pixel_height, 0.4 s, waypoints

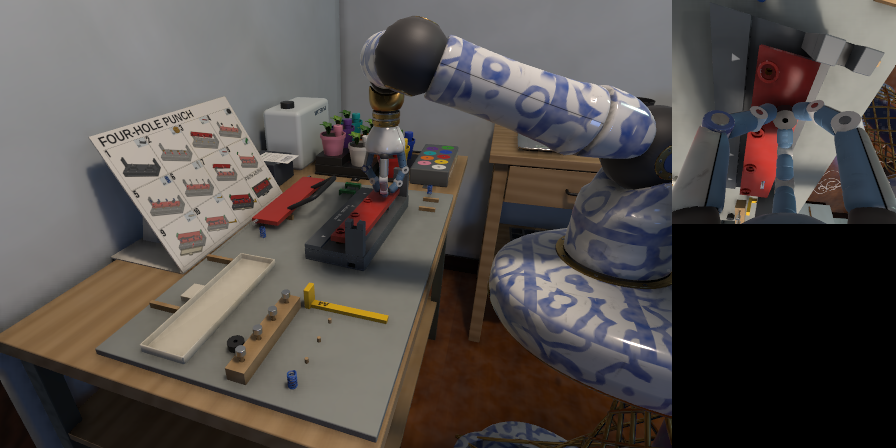R 103 367 904, 0 100 -1, 77 -1 -63, 19, tips 0 -17 145, 16 9 146, -14 10 146. Base. Camera 453, -1 45 89, 100 3 0

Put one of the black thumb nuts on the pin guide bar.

R383188085500485500502t500499500i501500500m499501500 B500500500
